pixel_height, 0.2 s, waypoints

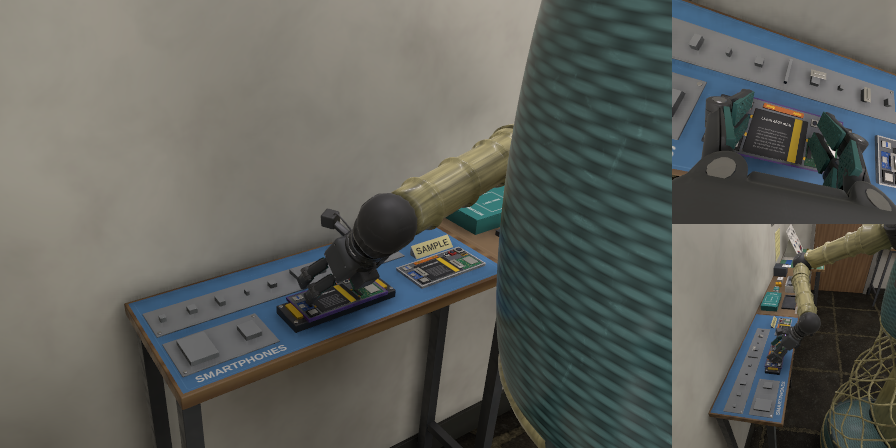R 4 585 922, -34 77 53, 84 0 54, 82. Camera 636, 1 46 89, 100 -2 0

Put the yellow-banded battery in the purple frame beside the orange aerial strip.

R330275060500500500500
